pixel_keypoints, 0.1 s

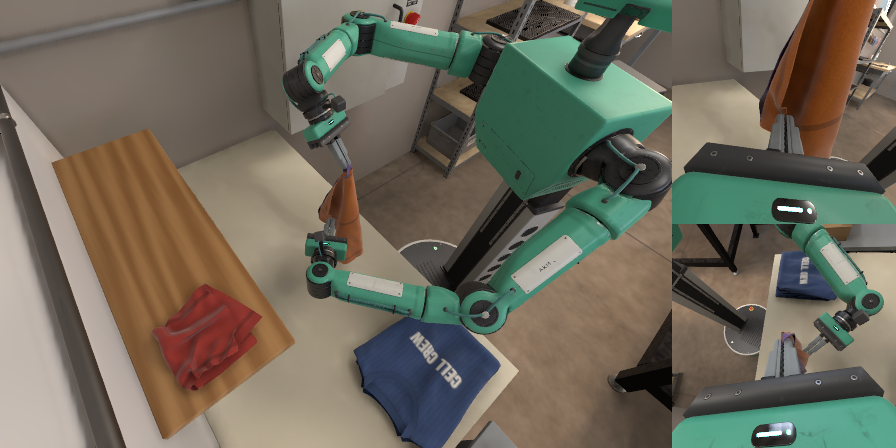R 21 -155 796, 45 77 45, -60 63 -49, 3. L -17 -3 936, 10 -69 72, 99 13 -2, 2. Base. Camera 1776, 5 -58 -81

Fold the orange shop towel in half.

R485342500509405498506410502 L488542503496497503492495503 B500500500
